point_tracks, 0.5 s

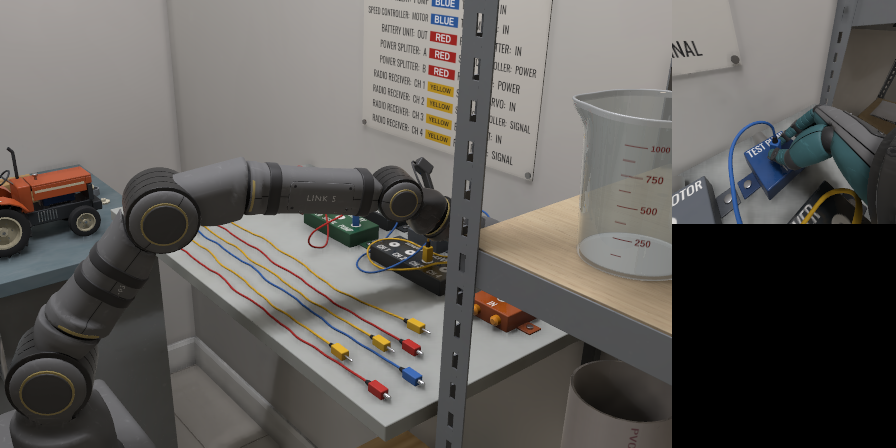R 236 34 1128, 29 39 88, 92 14 -37, 2, tips 14 30 105, 14 51 106, 6 38 53. Base. Camera 511, 0 -92 -39
0: (478.3, 214.4, 1.023)
1: (480.4, 244.1, 1.132)
2: (494.7, 246.2, 1.124)
3: (0.014, 0.030, 0.105)
4: (0.014, 0.051, 0.106)
5: (0.006, 0.038, 0.053)
base: (0.000, 0.000, 0.000)

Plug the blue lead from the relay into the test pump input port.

0: (478.3, 203.2, 1.010)
1: (477.3, 233.8, 1.121)
2: (497.9, 236.9, 1.109)
3: (0.014, 0.023, 0.104)
4: (0.013, 0.057, 0.106)
5: (0.006, 0.037, 0.057)
base: (0.000, 0.000, -0.001)
